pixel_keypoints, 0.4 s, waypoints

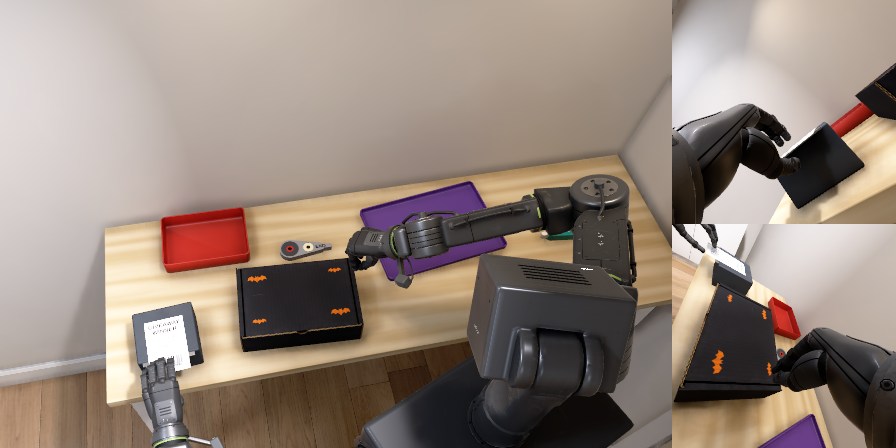R 44 83 1268, -14 51 85, -91 -40 9, 0, tips 12 34 105, 18 42 105, 3 41 105, -10 43 102, -23 44 92. L -317 282 1206, -25 -36 90, 11 91 40, 26, tips 13 -20 104, 18 -59 105, 3 -59 105, -11 -59 102, -23 -61 92. Base. Camera 2054, 4 -55 -83

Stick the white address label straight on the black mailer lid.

R532515501525563500516557500t501504499i500497499m500499499r500500500 L334771505337730505331697504t500500500i500500500m500500500l500500500 B500500500
